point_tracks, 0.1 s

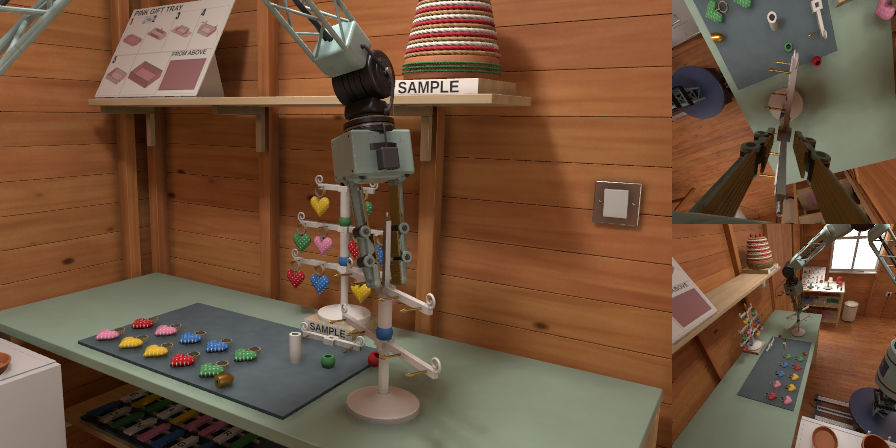R 85 82 1054, 11 99 -6, 89 -7 44, 38. Base. Camera 510, 1 -98 -17
0: (376.6, 201.8, 1.061)
1: (369.8, 272.8, 1.041)
2: (398.7, 269.2, 1.067)
base: (0.000, 0.000, 0.000)

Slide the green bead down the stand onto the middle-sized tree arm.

0: (370.7, 185.9, 1.073)
1: (363.7, 255.8, 1.054)
2: (392.4, 252.7, 1.080)
